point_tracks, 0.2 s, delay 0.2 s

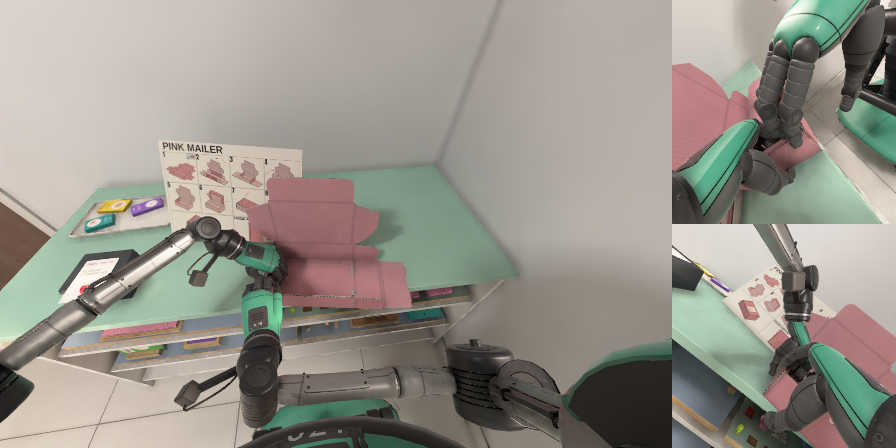R -173 190 517, -14 26 95, -24 -94 23, 73, tips 15 4 124, 21 90 126, 3 94 125, -12 89 122, -28 88 110. L -177 155 604, -1 68 73, -100 0 -2, 15, tips 15 -32 124, 21 -62 125, 4 -62 125, -13 -63 122, -27 -64 110. Base. Head -8 42. Camera 573, 1 -68 -73
0: (248.2, 311.3, 0.402)
1: (263.5, 326.6, 0.506)
2: (257.0, 285.1, 0.527)
3: (0.015, 0.004, 0.124)
4: (0.021, 0.090, 0.126)
5: (0.003, 0.094, 0.125)
6: (-0.012, 0.089, 0.122)
7: (-0.028, 0.088, 0.110)
10: (259.0, 254.7, 0.517)
11: (262.8, 280.6, 0.604)
12: (276.0, 280.5, 0.605)
13: (0.015, -0.032, 0.124)
14: (0.021, -0.062, 0.125)
15: (0.004, -0.062, 0.125)
16: (-0.013, -0.063, 0.122)
17: (-0.027, -0.064, 0.110)
base: (0.000, 0.000, 0.000)
head: (-0.140, 0.732)

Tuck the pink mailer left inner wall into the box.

0: (262.7, 300.9, 0.372)
1: (275.3, 319.0, 0.474)
2: (268.9, 281.3, 0.495)
3: (0.015, 0.012, 0.124)
4: (0.021, 0.085, 0.126)
5: (0.004, 0.087, 0.126)
6: (-0.012, 0.084, 0.122)
7: (-0.028, 0.087, 0.110)
10: (259.0, 254.6, 0.519)
11: (262.8, 280.4, 0.606)
12: (275.9, 280.3, 0.606)
14: (0.020, -0.062, 0.125)
